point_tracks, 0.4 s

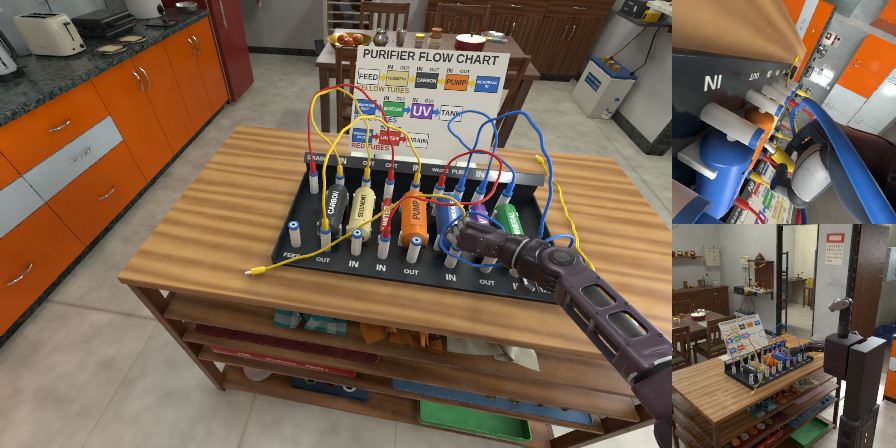R 273 6 677, 0 -46 89, -100 -1 0, 1, tips 15 31 89, 15 51 91, 5 38 53, -9 36 47, -18 35 43. Base. Head 10 46. Camera 608, 0 -70 -72
0: (483.3, 256.3, 0.571)
1: (464.8, 225.7, 0.677)
2: (455.1, 225.7, 0.677)
3: (0.015, 0.031, 0.089)
4: (0.015, 0.051, 0.091)
5: (0.005, 0.038, 0.053)
6: (-0.009, 0.036, 0.047)
7: (-0.018, 0.035, 0.043)
base: (0.000, 0.000, 0.000)
head: (0.179, 0.798)

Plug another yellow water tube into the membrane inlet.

0: (482.6, 257.6, 0.572)
1: (464.0, 226.9, 0.678)
2: (454.9, 226.8, 0.678)
3: (0.017, 0.048, 0.078)
4: (0.019, 0.034, 0.080)
